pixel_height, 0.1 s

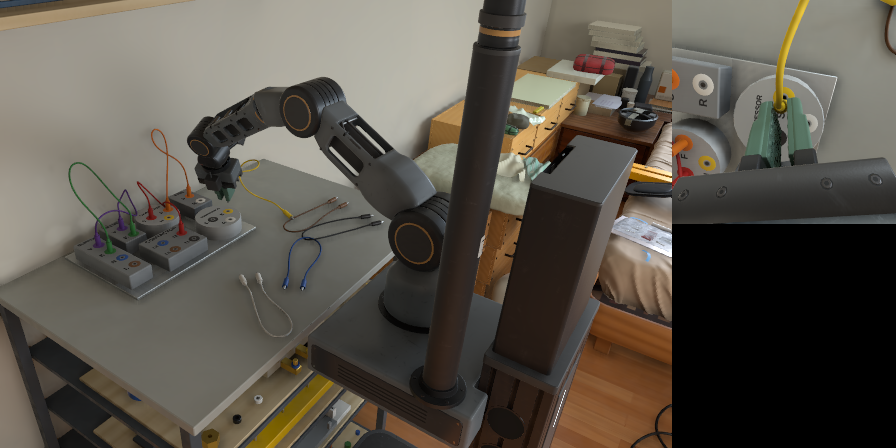R -253 666 1280, 10 92 37, 97 0 -26, 10. Base. Camera 772, 2 50 86, 100 -4 0

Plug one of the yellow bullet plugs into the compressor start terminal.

R224194096501500500490 B500500500
